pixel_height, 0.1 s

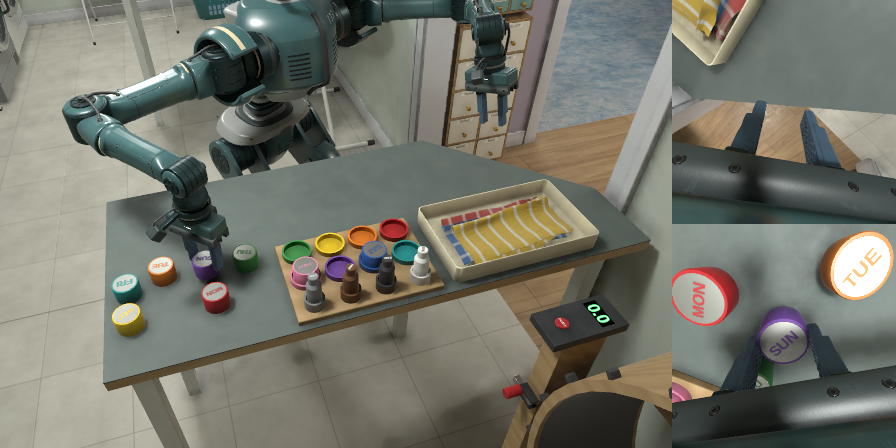R -283 778 761, -1 100 0, -89 -1 46, 50. L 357 678 1114, 18 97 -17, -70 25 67, 39. Base. Camera 822, -2 67 74, 100 2 0

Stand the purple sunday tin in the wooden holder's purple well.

R203249070500500500494 L492118144 B500500500
